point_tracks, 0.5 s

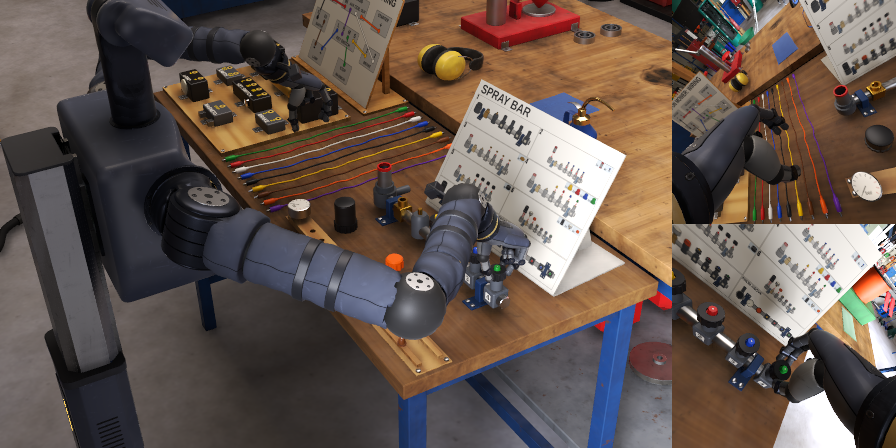R 301 87 1724, 5 83 55, 82 -35 46, 26, tips 14 25 124, 24 67 125, 6 66 125, -10 40 59, -21 40 54. L -57 -227 2033, 5 83 55, -79 37 -48, 60, tips 15 -9 124, 24 -84 125, 6 -85 126, -10 -40 66, -21 -39 60. Base. Camera 1985, -5 -83 -55
0: (500.1, 215.6, 1.657)
1: (487.5, 274.1, 1.713)
2: (505.7, 264.9, 1.734)
3: (0.014, 0.025, 0.124)
4: (0.024, 0.067, 0.125)
5: (0.006, 0.066, 0.125)
6: (-0.010, 0.040, 0.059)
7: (-0.021, 0.040, 0.054)
10: (305.2, 68.9, 1.967)
11: (294.0, 125.3, 2.013)
12: (323.6, 113.8, 2.052)
13: (0.015, -0.009, 0.124)
14: (0.024, -0.084, 0.125)
15: (0.006, -0.085, 0.126)
16: (-0.010, -0.040, 0.066)
17: (-0.021, -0.039, 0.060)
base: (0.000, 0.000, 0.000)

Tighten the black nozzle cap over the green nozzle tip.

0: (499.8, 215.2, 1.659)
1: (488.7, 267.4, 1.731)
2: (505.0, 271.2, 1.718)
3: (0.018, 0.044, 0.119)
4: (0.022, 0.057, 0.124)
5: (0.006, 0.058, 0.122)
6: (-0.010, 0.041, 0.057)
7: (-0.021, 0.041, 0.052)
10: (305.1, 68.9, 1.967)
11: (294.0, 125.2, 2.013)
12: (323.5, 113.8, 2.052)
15: (0.006, -0.085, 0.125)
17: (-0.022, -0.039, 0.059)
